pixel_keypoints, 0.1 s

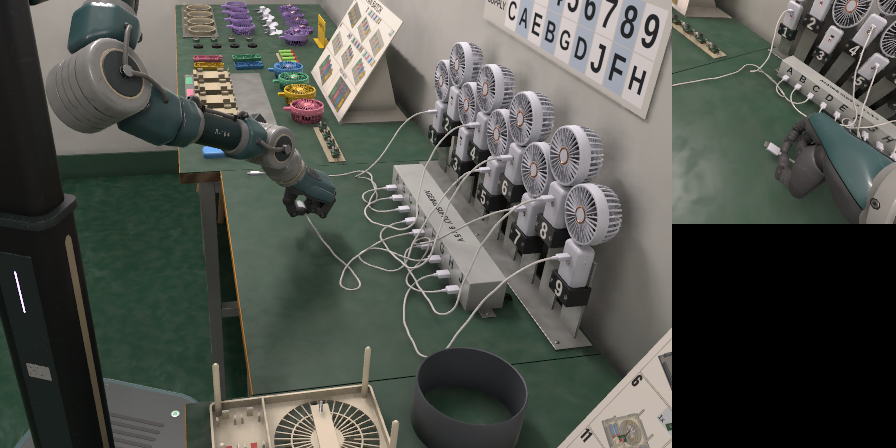R -58 -16 1280, -17 72 67, 90 -17 41, 0, tips 17 38 106, 20 52 108, 7 45 63, -10 43 56, -22 42 50. Base. Camera 1470, 4 -86 -51

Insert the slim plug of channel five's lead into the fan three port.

R497400503473471502484472500t502512493i502488492m500500500r500500500l500500500 B500500500
